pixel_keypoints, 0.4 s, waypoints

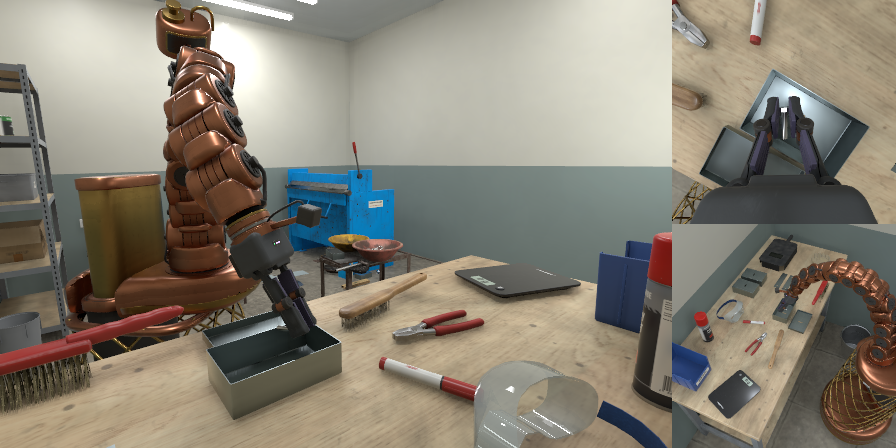R -49 134 491, 47 88 -3, -37 17 -91, 11. Camera 292, -2 -98 -18

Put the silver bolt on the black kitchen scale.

R500473618538569629536575652
